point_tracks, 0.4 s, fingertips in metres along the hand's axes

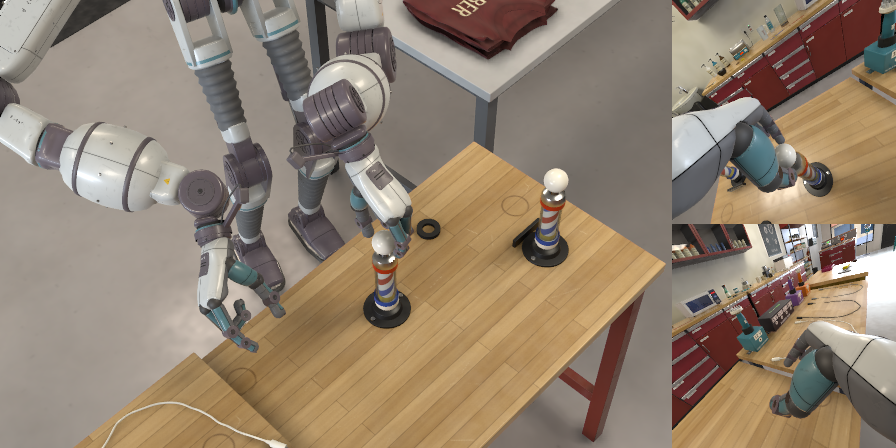R -127 176 1713, 69 69 20, -52 68 -52, 38, tips 21 18 153, 21 98 155, 9 54 93. L 82 27 1732, 6 64 76, -73 -49 47, 30, tips 21 -23 153, 22 -93 154, 9 -54 88. Base. Camera 1565, -6 -64 -77
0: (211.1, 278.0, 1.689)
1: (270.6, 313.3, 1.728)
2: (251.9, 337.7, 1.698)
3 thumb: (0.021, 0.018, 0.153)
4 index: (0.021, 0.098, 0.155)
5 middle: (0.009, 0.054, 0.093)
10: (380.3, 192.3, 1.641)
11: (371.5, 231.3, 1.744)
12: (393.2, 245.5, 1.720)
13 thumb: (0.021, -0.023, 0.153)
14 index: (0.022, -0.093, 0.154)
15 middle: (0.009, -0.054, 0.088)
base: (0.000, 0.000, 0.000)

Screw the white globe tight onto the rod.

0: (211.1, 278.1, 1.688)
1: (270.7, 313.3, 1.728)
2: (251.9, 337.8, 1.697)
3 thumb: (0.021, 0.017, 0.153)
10: (381.4, 192.4, 1.640)
11: (370.2, 237.3, 1.735)
12: (396.5, 239.7, 1.728)
13 thumb: (0.021, -0.029, 0.153)
14 index: (0.022, -0.091, 0.155)
15 middle: (0.008, -0.054, 0.093)
